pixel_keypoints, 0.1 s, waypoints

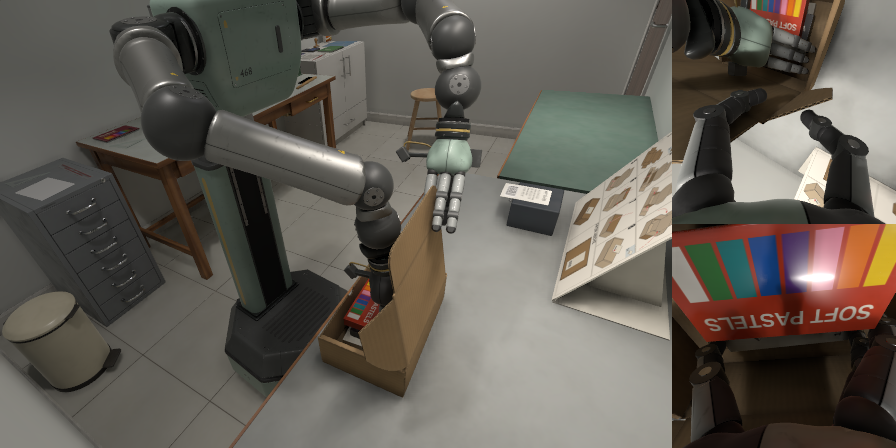R 126 198 718, 24 84 49, 48 -54 69, 126, tips 0 -79 142, 23 91 137, 0 82 143, -23 90 138. L 199 -9 681, -5 98 21, 37 -17 91, 106, tips 0 29 145, 23 -28 147, 0 -94 136, -23 -95 135. Base. Camera 1388, -9 -81 -58

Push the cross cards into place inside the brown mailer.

R556579496552693495577611496t500503501i500500500m500492504r500500500 L611395500608484503600501495t500501501m500502501r500500500 B501500500
